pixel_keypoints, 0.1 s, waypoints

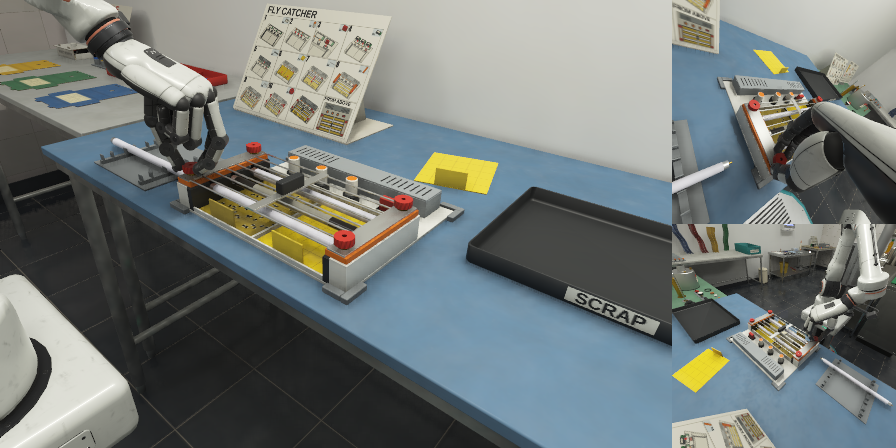R -241 -105 755, -1 87 49, 100 4 -4, 17, tips 23 46 176, 33 83 177, 8 84 178, -14 60 80, -31 59 72. Base. Camera 380, 1 -86 -50

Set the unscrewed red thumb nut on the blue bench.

R343294496348405494361404501t499514496i499496499m500494498r500500500l501500500 B500500500
